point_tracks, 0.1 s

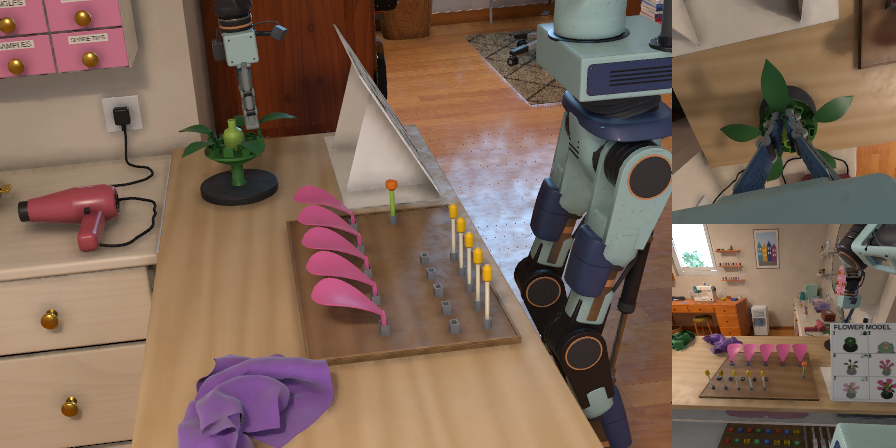R -170 -211 1874, 11 89 43, 19 41 -89, 8. Base. Camera 1527, -7 -90 -42
0: (240.6, 59.3, 1.822)
1: (249.1, 115.3, 1.887)
2: (250.6, 119.6, 1.862)
base: (0.000, 0.000, 0.000)

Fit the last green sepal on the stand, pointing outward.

0: (241.3, 60.5, 1.825)
1: (250.0, 117.0, 1.886)
2: (251.1, 120.1, 1.868)
